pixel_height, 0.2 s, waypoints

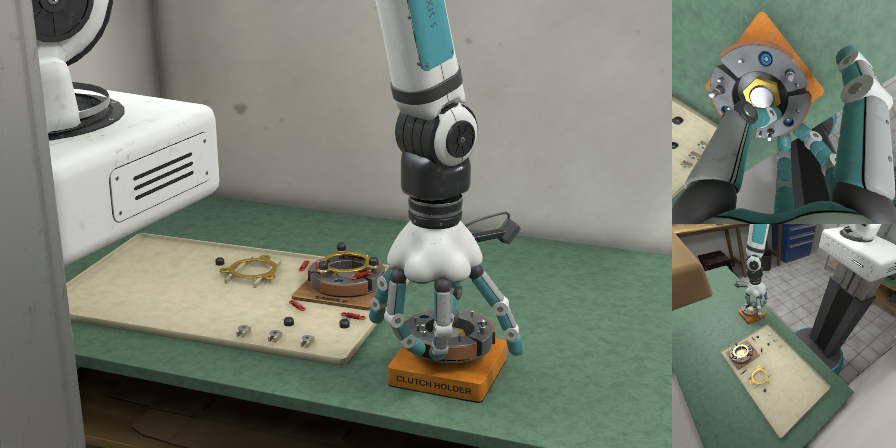R 99 602 1162, 0 100 0, -49 0 -87, 23, tips 0 -19 147, 89 -29 145, 12 16 147, -11 16 147, -89 -29 145. Base. Camera 667, -1 37 93, 100 2 0

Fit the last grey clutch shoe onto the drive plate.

R433338065500500500501t500500500i501500500m501500499r499500499l499500500 B500500500
